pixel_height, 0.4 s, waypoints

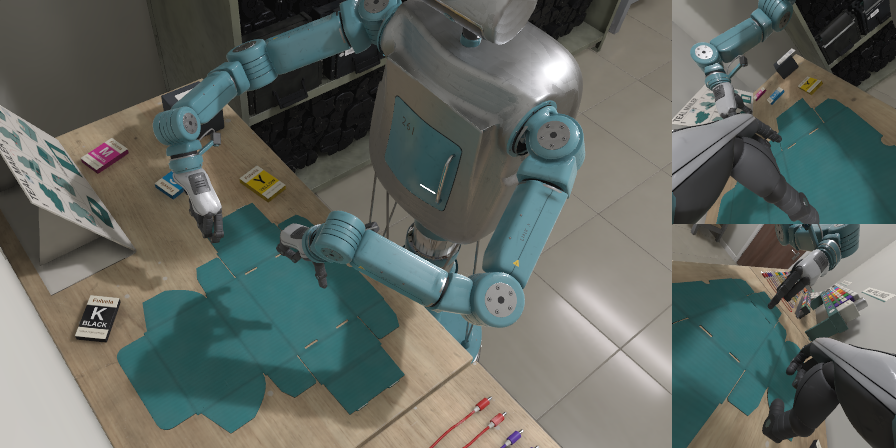R -211 1059 833, -10 98 -16, 54 -9 -84, 25, tips 16 19 107, 16 75 107, 6 44 75. L -14 1043 748, 0 100 0, 73 0 -68, 72, tips 15 12 123, 15 -106 124, 6 -43 74. Base. Camera 1169, 4 77 63, 100 -5 0

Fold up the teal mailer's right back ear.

R207251053500499500501t500500500i500500500m500500500 L300288048500500500499t500500500i500500500m500500501 B500500500
